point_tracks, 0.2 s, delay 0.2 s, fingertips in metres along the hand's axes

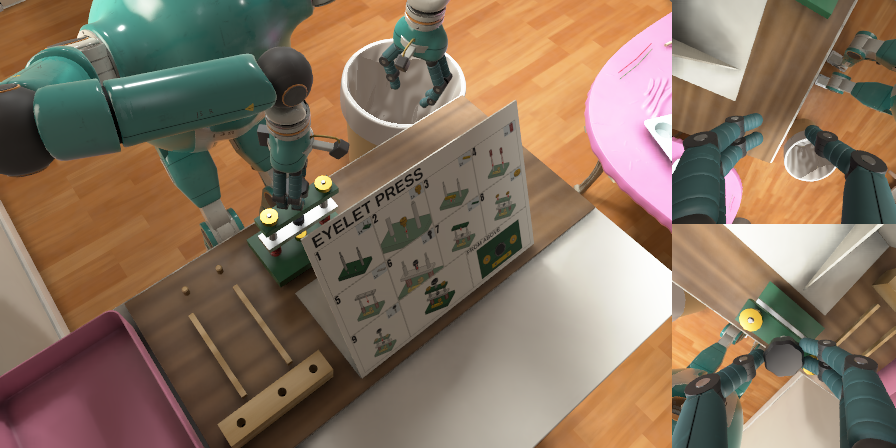R -63 -60 843, 0 50 87, -18 85 -49, 38, tips 0 -29 145, 12 25 146, -12 27 147. L 134 -240 936, 0 51 86, -86 -45 26, 46, tips 0 32 145, 12 -31 146, -12 -31 146. Base. Camera 900, 1 -51 -86
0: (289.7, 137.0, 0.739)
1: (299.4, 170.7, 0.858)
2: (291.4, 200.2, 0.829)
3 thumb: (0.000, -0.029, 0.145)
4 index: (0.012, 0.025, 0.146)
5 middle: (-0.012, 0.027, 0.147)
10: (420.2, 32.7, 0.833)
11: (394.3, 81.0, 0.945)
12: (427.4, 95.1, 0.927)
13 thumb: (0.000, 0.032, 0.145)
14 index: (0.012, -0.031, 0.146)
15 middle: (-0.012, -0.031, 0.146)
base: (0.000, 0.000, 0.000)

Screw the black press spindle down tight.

0: (287.9, 137.0, 0.739)
1: (300.8, 175.6, 0.853)
2: (286.7, 195.1, 0.834)
3 thumb: (0.000, -0.018, 0.142)
4 index: (0.012, 0.015, 0.144)
5 middle: (-0.012, 0.014, 0.144)
10: (419.9, 32.6, 0.832)
11: (393.9, 80.9, 0.945)
12: (427.1, 95.1, 0.927)
13 thumb: (0.000, 0.031, 0.145)
